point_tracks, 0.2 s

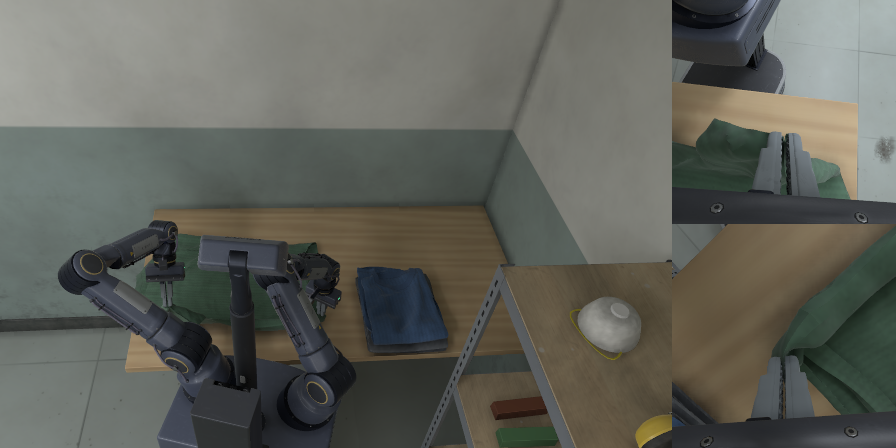R -49 294 1876, -8 71 70, -88 -38 28, 2. L -522 242 1725, 0 98 21, -99 3 -15, 4. Base. Camera 1603, 8 -71 -70
0: (322.9, 287.7, 1.792)
1: (323.5, 311.5, 1.873)
2: (317.7, 308.8, 1.879)
10: (164.1, 263.7, 1.699)
11: (162.6, 301.1, 1.723)
12: (170.7, 300.7, 1.727)
base: (0.000, 0.000, 0.000)

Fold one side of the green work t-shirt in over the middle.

0: (322.6, 286.6, 1.795)
1: (322.9, 310.4, 1.875)
2: (317.8, 307.8, 1.882)
10: (164.5, 260.0, 1.706)
11: (162.6, 297.3, 1.731)
12: (171.3, 296.8, 1.735)
